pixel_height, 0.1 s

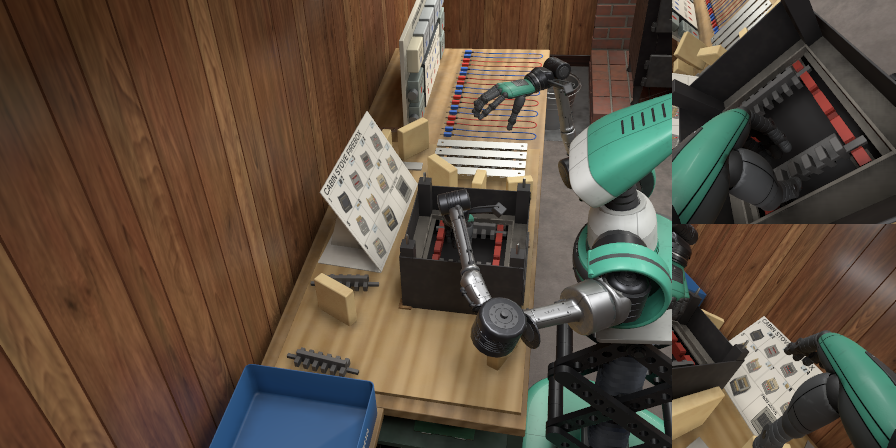R 332 1045 1672, -54 82 -20, -77 -57 -27, 96, tips 15 -12 123, 21 106 124, 4 106 125, -13 107 122, -28 104 102. L 197 1198 1313, -2 98 -18, -24 -17 -96, 31, tips 15 -24 124, 21 -70 125, 4 -70 125, -12 -70 121, -27 -73 109. Base. Camera 1360, -7 63 77, 99 11 0

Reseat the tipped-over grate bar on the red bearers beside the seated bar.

R494120314t500500500i500500500 L464257139501502499501t500500500i500500500m500500500r500500500l500500500 B500500500
